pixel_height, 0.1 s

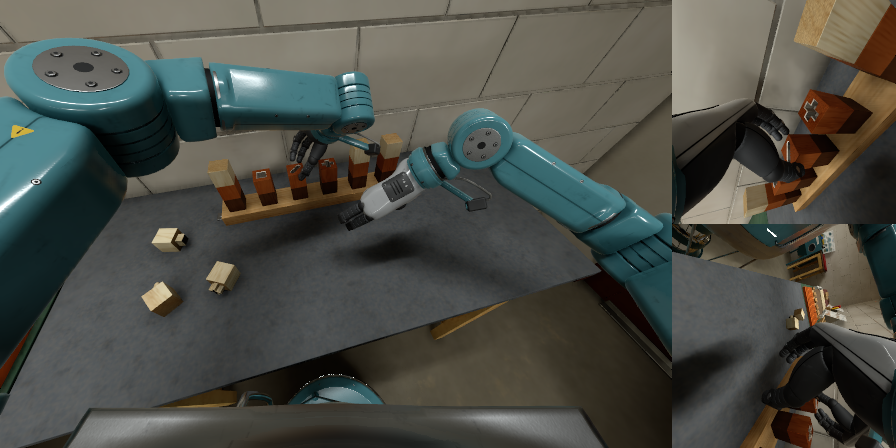R 58 348 288, -24 88 40, -86 -1 -50, 59, tips 15 10 124, 21 84 125, 4 84 125. L -85 338 433, -48 87 -12, 26 1 -97, 51, tips 15 -14 124, 21 -80 125, 4 -80 125. Base. Camera 459, 0 79 61, 100 0 0

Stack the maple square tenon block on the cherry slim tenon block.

R364214112t500500500i500500500m500500500 L287152162501502493501t500500500i500499500m500500500 B500500500
